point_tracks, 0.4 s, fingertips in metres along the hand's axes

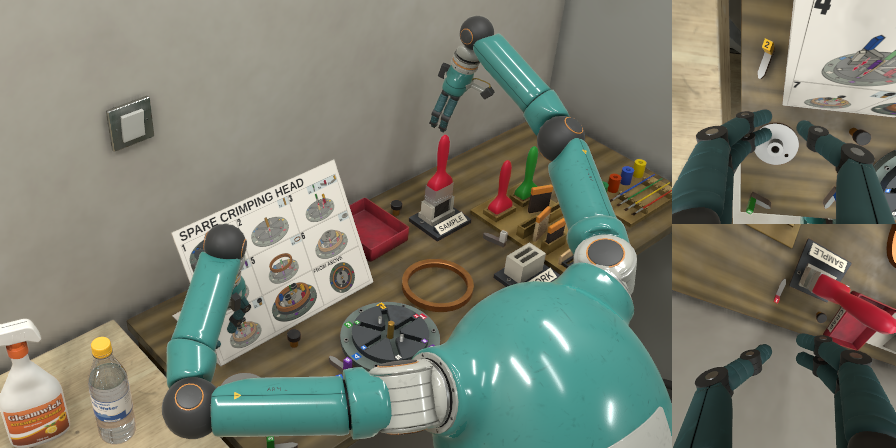R 244 -238 2148, -23 70 68, -43 55 -72, 26, tips 0 -22 146, 12 22 147, -12 21 146. L -214 204 1775, -10 72 69, 74 -41 54, 27, tips 0 23 145, 12 -21 147, -12 -21 147. Base. Camera 2172, 2 -78 -63
0: (458.7, 75.8, 2.067)
1: (445.5, 113.6, 2.164)
2: (438.5, 123.2, 2.131)
3 thumb: (0.000, -0.022, 0.146)
4 index: (0.012, 0.022, 0.147)
5 middle: (-0.012, 0.021, 0.146)
10: (222.6, 288.5, 1.692)
11: (231.0, 325.6, 1.787)
12: (211.1, 337.3, 1.762)
13 thumb: (0.000, 0.023, 0.145)
14 index: (0.012, -0.021, 0.147)
15 middle: (-0.012, -0.021, 0.147)
base: (0.000, 0.000, 0.000)

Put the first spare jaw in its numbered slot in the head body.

0: (459.6, 110.5, 2.134)
1: (446.8, 145.7, 2.231)
2: (440.0, 155.6, 2.198)
5 middle: (-0.012, 0.021, 0.147)
10: (222.8, 288.4, 1.692)
11: (231.3, 325.5, 1.787)
12: (211.3, 337.2, 1.762)
13 thumb: (0.000, 0.022, 0.146)
